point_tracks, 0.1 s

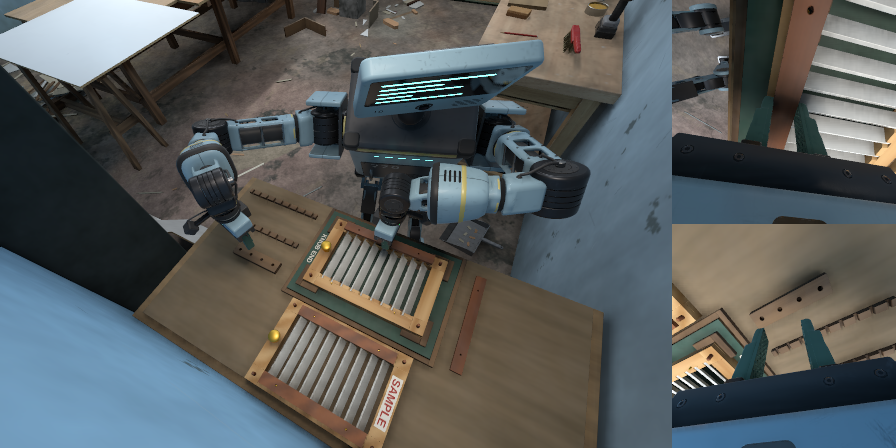R -244 41 794, 6 56 83, -73 -54 42, 40. L 147 47 844, 6 56 83, -47 75 -47, 26. Base. Camera 1675, -6 -55 -83
0: (226.5, 211.9, 0.695)
1: (249.9, 244.9, 0.782)
2: (236.2, 232.2, 0.807)
10: (391.1, 214.9, 0.745)
11: (384.0, 245.9, 0.833)
12: (390.2, 233.3, 0.855)
base: (0.000, 0.000, 0.000)

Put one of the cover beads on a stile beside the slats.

10: (391.1, 216.3, 0.751)
11: (385.8, 243.5, 0.845)
12: (388.6, 237.7, 0.855)
